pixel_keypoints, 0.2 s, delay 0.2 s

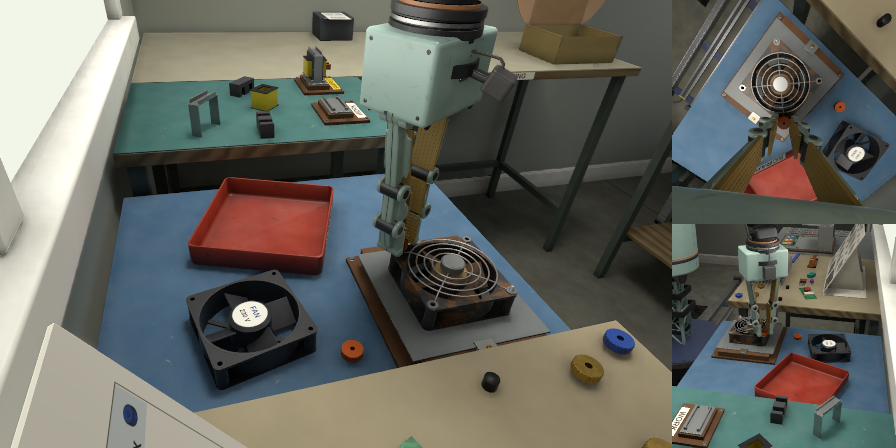R 81 7 563, -6 82 57, -66 39 -64, 23. Camera 413, 6 -82 -57

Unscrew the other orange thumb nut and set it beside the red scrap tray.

R578377499578497502546519495
